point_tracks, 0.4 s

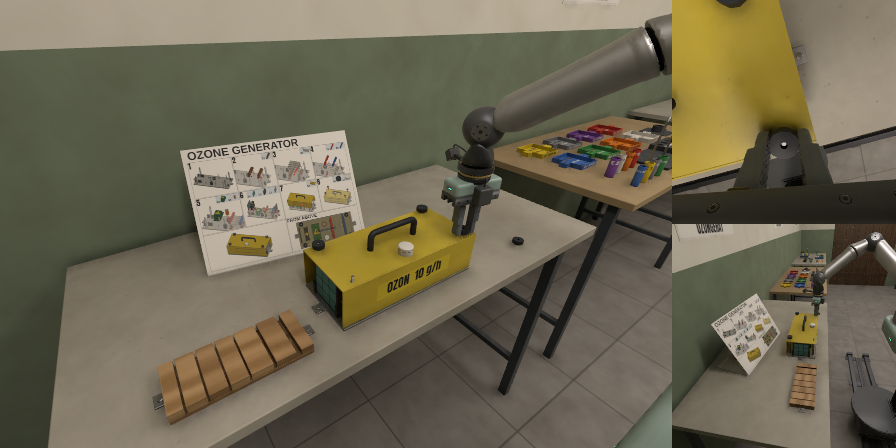R 285 9 755, 2 86 51, 94 -19 28, 25. Base. Camera 511, -1 -86 -51
0: (472.5, 177.0, 0.694)
1: (454.0, 228.9, 0.749)
2: (470.7, 225.1, 0.762)
base: (0.000, 0.000, 0.000)

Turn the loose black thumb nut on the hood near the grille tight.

0: (472.4, 177.4, 0.695)
1: (457.7, 226.8, 0.758)
2: (467.1, 227.9, 0.753)
